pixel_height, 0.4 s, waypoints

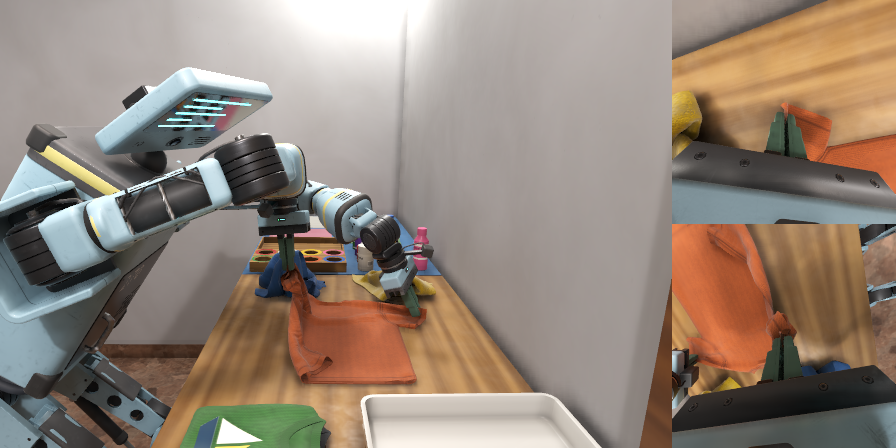R -104 320 990, 10 99 -13, -99 11 10, 3. L 198 432 1004, 44 90 2, -42 22 -88, 2. Base. Camera 455, 0 22 98, 100 -2 0

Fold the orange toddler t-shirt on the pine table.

R301265132501475491499 L414309023500500500498 B500500500
